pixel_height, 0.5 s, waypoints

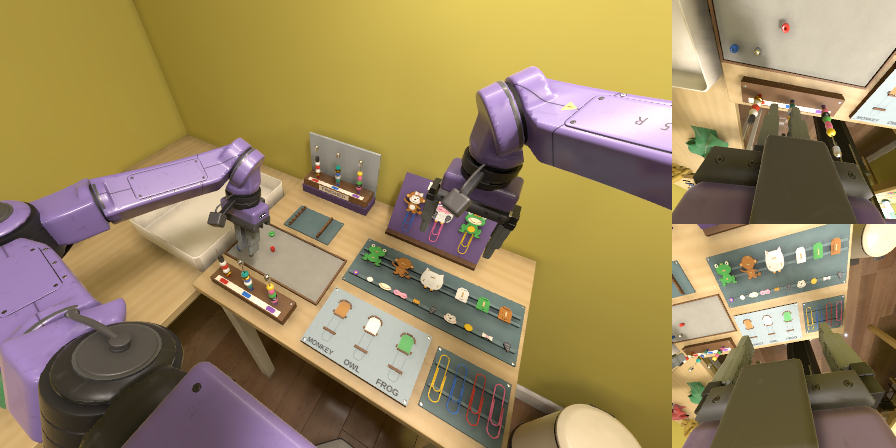R 198 366 312, 0 100 0, 85 0 -53, 94. L -204 538 425, -11 98 -18, 86 0 -51, 18. Base. Camera 653, 0 74 68, 100 0 0

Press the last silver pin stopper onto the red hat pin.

R456234286 L247243039501500500500 B500500500
